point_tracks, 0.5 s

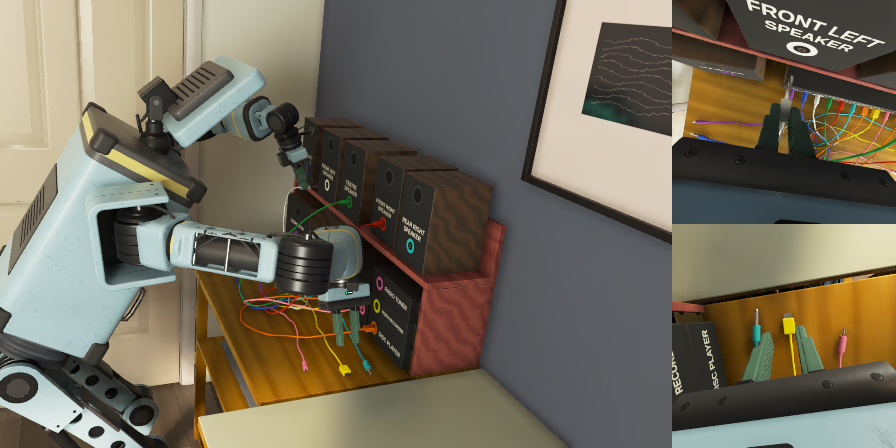R 26 260 1387, 8 100 0, -89 7 -46, 28. L -97 -117 1800, 25 85 46, 42 34 -84, 11. Base. Camera 1537, 9 -94 -33
0: (342.5, 285.1, 1.387)
1: (356.0, 336.4, 1.398)
2: (337.2, 339.8, 1.376)
10: (290.6, 146.0, 1.745)
11: (304.1, 184.8, 1.787)
12: (300.1, 181.7, 1.813)
base: (0.000, 0.000, 0.000)

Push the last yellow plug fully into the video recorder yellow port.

0: (341.6, 293.8, 1.388)
1: (354.4, 345.5, 1.397)
2: (335.0, 348.3, 1.378)
10: (297.8, 145.4, 1.751)
11: (310.4, 183.6, 1.797)
12: (307.9, 181.7, 1.814)
